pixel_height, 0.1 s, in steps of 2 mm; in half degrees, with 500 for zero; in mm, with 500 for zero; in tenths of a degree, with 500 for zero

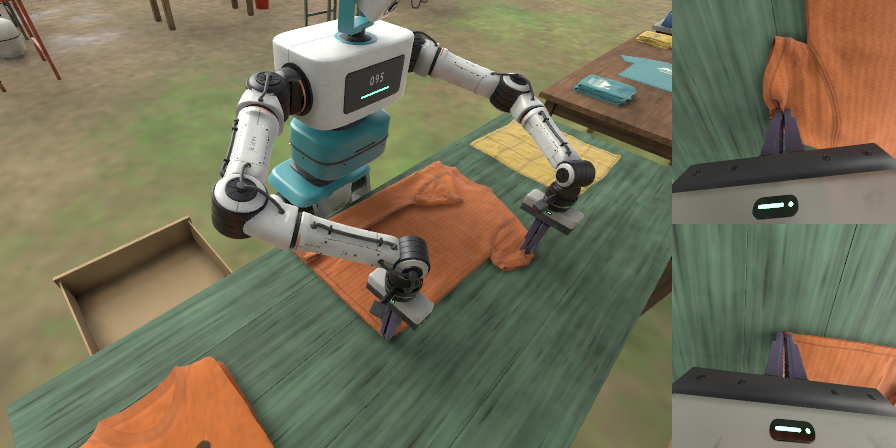R 148 724 387, 0 100 0, -67 0 74, 4. L 575 730 655, 0 100 0, -65 0 76, 4. Base. Camera 1544, 3 71 71, 100 -4 0

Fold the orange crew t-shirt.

R387330410500500500502 L524247405501500500502
